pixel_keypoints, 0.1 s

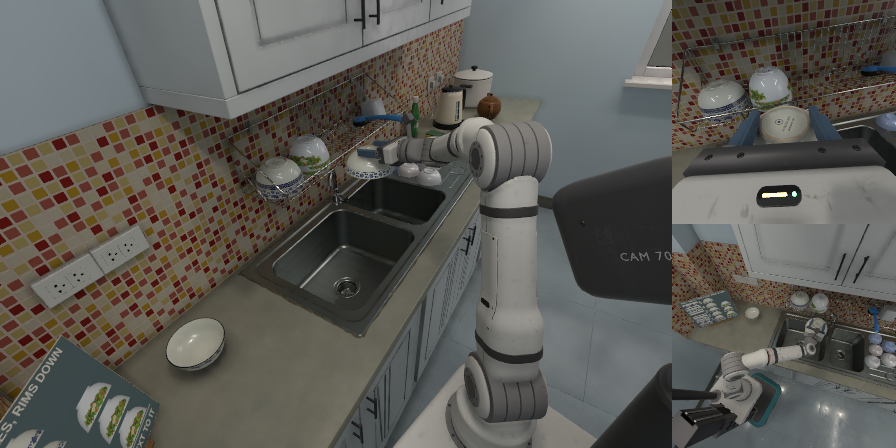R 103 -232 1034, -71 -20 68, 68 -45 57, 70. Base. Camera 1630, -8 -80 -59

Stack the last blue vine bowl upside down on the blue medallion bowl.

R547379475505384473521371471 B500500500
